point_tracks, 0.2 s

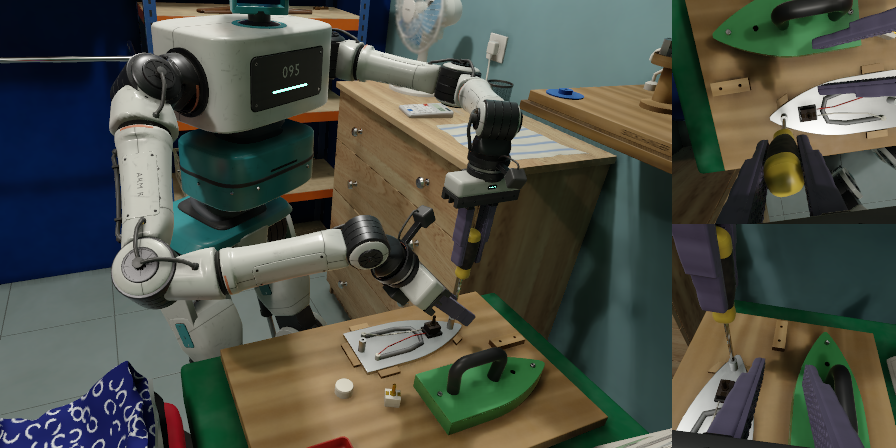R 209 145 874, 65 46 60, 40 47 -79, 41. L 241 59 937, -7 87 49, -92 13 -36, 29. Base. Camera 1395, 7 -87 -49
0: (417.8, 279.9, 0.802)
1: (446.1, 297.0, 0.898)
2: (466.8, 318.3, 0.850)
10: (478.8, 196.8, 0.879)
11: (454.5, 257.1, 0.928)
12: (476.4, 253.0, 0.946)
base: (0.000, 0.000, 0.000)

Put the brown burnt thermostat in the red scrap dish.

0: (401.4, 281.4, 0.859)
1: (430.0, 297.0, 0.956)
2: (448.5, 317.0, 0.907)
10: (478.5, 198.4, 0.881)
11: (460.9, 257.3, 0.935)
12: (469.8, 255.6, 0.943)
